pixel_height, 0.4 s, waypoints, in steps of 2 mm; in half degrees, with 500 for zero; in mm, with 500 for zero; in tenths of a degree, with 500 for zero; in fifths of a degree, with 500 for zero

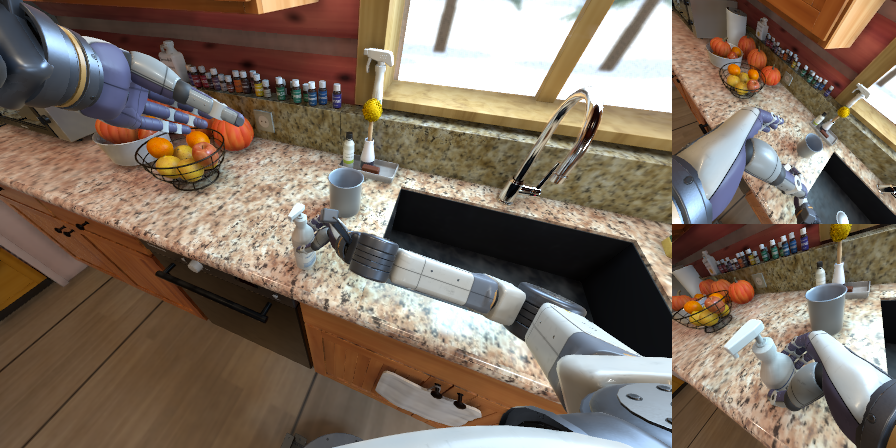R -73 455 396, -77 61 16, 21 0 98, 54, tips 15 13 125, 21 84 125, 4 80 126, -12 77 122, -28 66 109. L -153 130 332, 69 58 43, 61 -16 -77, 96, tips 15 12 123, 21 -106 124, 4 -106 125, -13 -107 122, -28 -104 102. Base. Head -11 46. Camera 1521, 0 72 70, 100 0 0

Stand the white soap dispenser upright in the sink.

R305237533500500500481t501524496i500484499m501490498r500497500l500510500 B500500500
